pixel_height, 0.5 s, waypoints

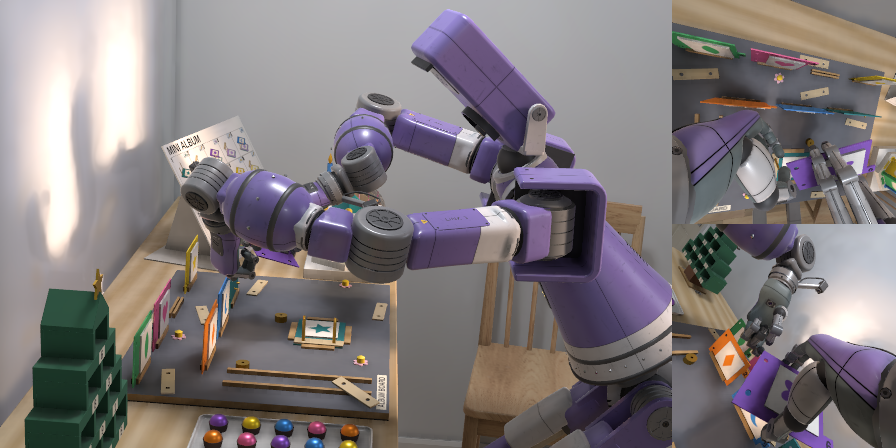R -87 580 1792, -44 90 2, -81 -39 -45, 85, tips 15 -2 124, 24 98 125, 6 97 125, -10 44 55. L -102 578 1723, 66 34 67, 40 -91 7, 6, tips 17 -32 106, 18 -63 108, 7 -43 74, -10 -41 66. Base. Camera 763, 2 28 96, 100 -6 0

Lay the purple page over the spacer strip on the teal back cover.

R284254167500518488485t500511501i500494501m500495500r500500500 L255262189499545545501t500500500i500500500m500500500r500500500 B500500500
